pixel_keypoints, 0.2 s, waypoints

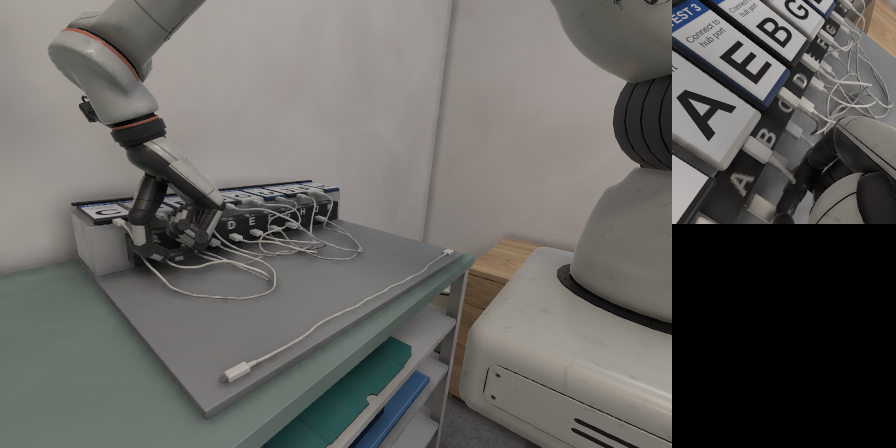R -271 63 518, -24 97 4, 65 13 75, 0, tips 24 58 156, 27 75 158, 10 64 89, -14 62 79, -32 60 72. Base. Camera 254, 5 -96 -27

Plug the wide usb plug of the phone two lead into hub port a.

R348448513325555510338555510t502513493i502488493m500500500r500500500l500500500 B500500500
